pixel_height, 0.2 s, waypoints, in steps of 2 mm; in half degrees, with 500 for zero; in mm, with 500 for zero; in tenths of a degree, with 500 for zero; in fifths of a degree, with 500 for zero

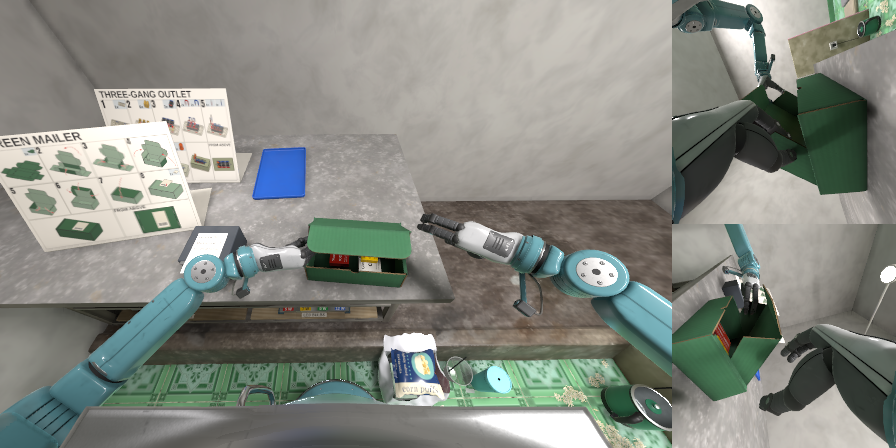R 220 386 294, -33 63 70, -83 -55 10, 69, tips 15 5 124, 21 89 125, 4 89 125. L -59 439 313, 48 35 81, -87 34 37, 4, tips 15 -38 123, 22 -50 125, 5 -64 123. Base. Head 0 50. Camera 1391, 0 77 64, 100 0 0

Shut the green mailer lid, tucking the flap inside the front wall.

R436230504491506504501t500500500i500500500m500500500 L310239476500501500496t506491498i498511495m500500500 B500500500
